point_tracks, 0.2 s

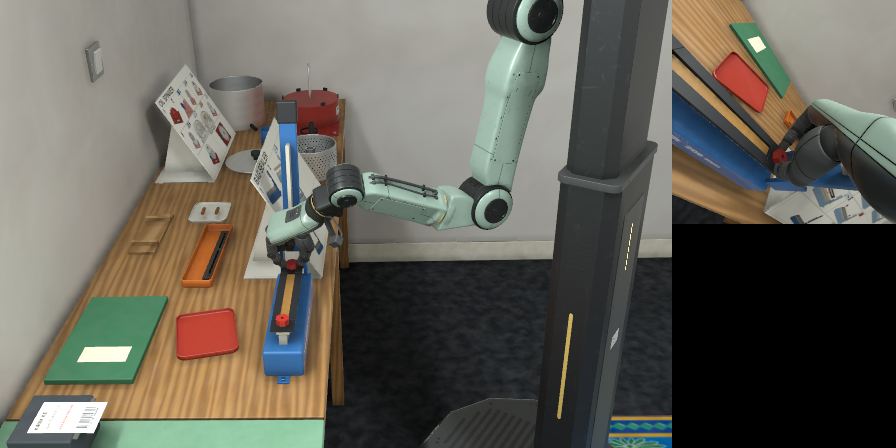R -100 83 1638, 3 65 76, -100 -4 8, 9, tips 14 35 149, 22 74 150, 8 53 80, -14 50 71. Base. Camera 941, -4 -89 -46
0: (285.5, 225.3, 1.546)
1: (296.5, 260.7, 1.637)
2: (283.4, 260.0, 1.639)
3: (0.014, 0.035, 0.149)
4: (0.022, 0.074, 0.150)
5: (0.008, 0.053, 0.080)
6: (-0.014, 0.050, 0.071)
base: (0.000, 0.000, 0.000)

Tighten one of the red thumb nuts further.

0: (285.7, 224.9, 1.547)
1: (297.1, 260.2, 1.637)
2: (283.7, 259.6, 1.640)
3: (0.015, 0.035, 0.149)
6: (-0.013, 0.050, 0.071)
